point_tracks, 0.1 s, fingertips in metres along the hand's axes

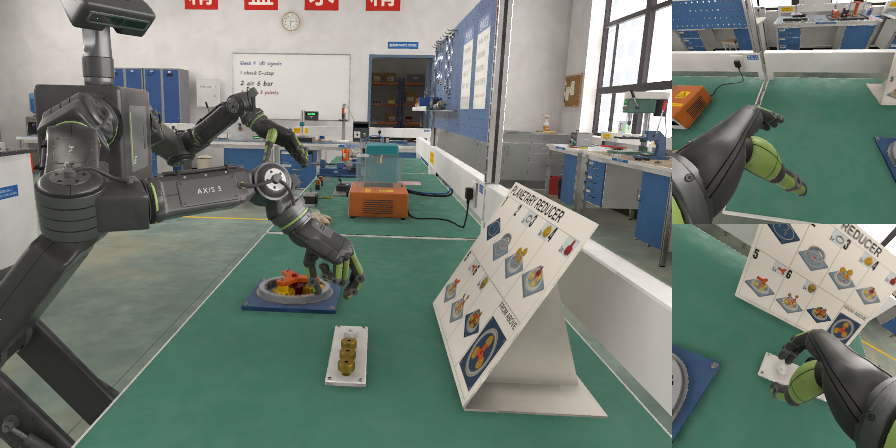R -7 115 1002, 1 93 36, 99 5 -15, 38, tips 15 21 124, 23 75 125, 6 74 125, -10 40 65, -22 39 59. L -143 -179 1595, 17 93 -34, -95 5 -32, 96, tips 15 12 123, 21 -106 124, 4 -106 125, -13 -107 122, -28 -104 102. Base. Camera 399, 2 -98 -20
0: (330.1, 224.9, 0.959)
1: (315.0, 286.7, 1.007)
2: (347.3, 288.8, 0.998)
3 thumb: (0.015, 0.021, 0.124)
4 index: (0.023, 0.075, 0.125)
5 middle: (0.006, 0.074, 0.125)
6 ring: (-0.010, 0.040, 0.065)
7 little: (-0.022, 0.039, 0.059)
10: (278.9, 123.1, 1.636)
11: (264.3, 160.1, 1.577)
12: (304.3, 159.5, 1.613)
13 thumb: (0.015, 0.012, 0.123)
14 index: (0.021, -0.106, 0.124)
15 middle: (0.004, -0.106, 0.125)
16 ring: (-0.013, -0.107, 0.122)
17 little: (-0.028, -0.104, 0.102)
base: (0.000, 0.000, 0.000)

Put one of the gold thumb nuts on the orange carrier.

0: (339.3, 231.4, 0.929)
1: (323.4, 297.2, 0.968)
2: (354.7, 299.5, 0.959)
3 thumb: (0.015, 0.025, 0.123)
4 index: (0.023, 0.074, 0.125)
5 middle: (0.006, 0.073, 0.125)
7 little: (-0.021, 0.039, 0.060)
10: (278.9, 123.1, 1.636)
11: (264.3, 160.2, 1.577)
12: (304.2, 159.5, 1.614)
